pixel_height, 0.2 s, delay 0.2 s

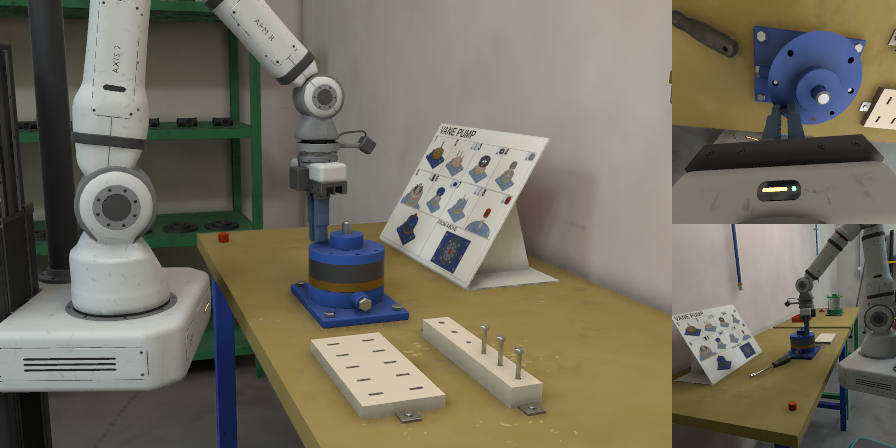R -28 253 1140, 0 100 0, 48 0 -88, 9. Base. Camera 368, 0 20 98, 100 0 0

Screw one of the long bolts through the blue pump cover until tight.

R318233115500498500515
